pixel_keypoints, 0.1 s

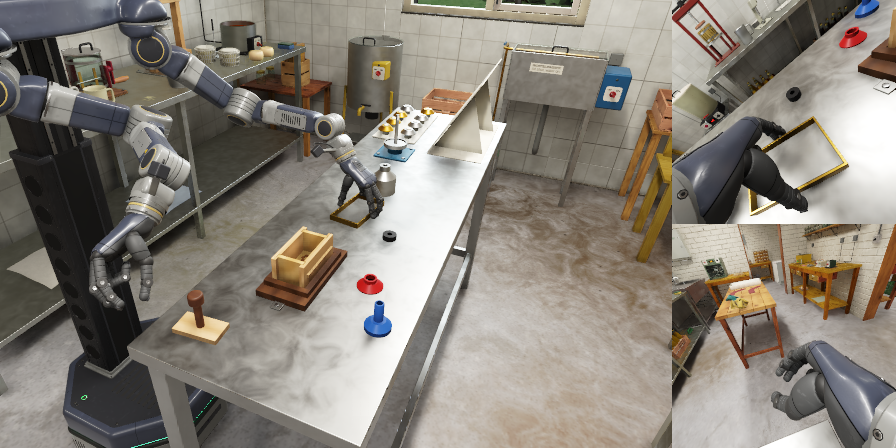R -327 117 749, 34 93 -13, -85 24 -47, 22, tips 15 28 124, 24 65 125, 6 65 125, -10 40 66, -22 39 59. L 61 -45 1318, -5 89 46, -84 -29 46, 96, tips 15 9 124, 24 -102 126, 6 -103 125, -10 -40 66, -21 -39 59. Base. Camera 669, 1 -85 -53

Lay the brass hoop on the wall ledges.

R275503500308602499283613502t500501500i500500500m500500500r500500500l501500499 L524415500505467498537482502t500495501i500503500m500507500r500500500l500500499 B500500500
